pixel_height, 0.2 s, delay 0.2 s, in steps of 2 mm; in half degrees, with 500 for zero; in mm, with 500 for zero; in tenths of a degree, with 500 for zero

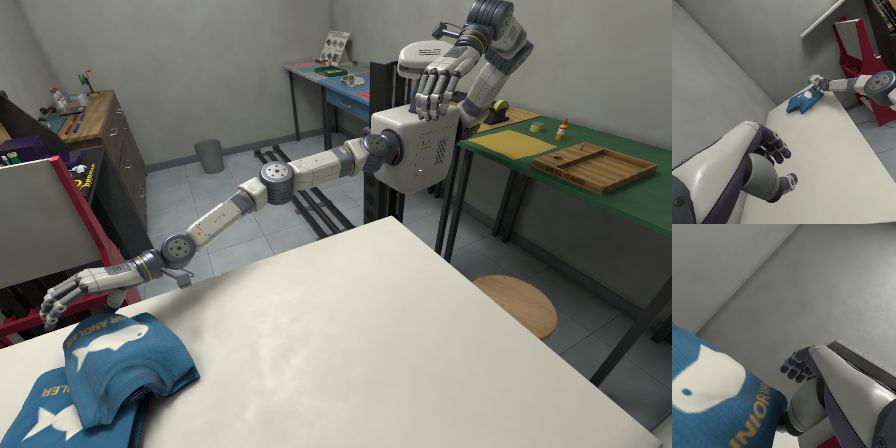R -519 485 384, -56 57 -60, -39 -82 -42, 58, tips 15 9 124, 21 84 125, 4 82 125, -12 83 122, -28 85 109. L 192 218 699, -18 97 -18, 74 25 63, 22, tips 15 -28 124, 21 -66 125, 4 -65 125, -13 -67 121, -28 -68 109. Base. Camera 1362, -3 58 81, 100 5 0

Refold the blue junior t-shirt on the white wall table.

R074323438500500500499t500500500i500500500m500501500r500501500 L429113572500500500501t500501500i500499500m500500500r500500500l500501500 B500500500
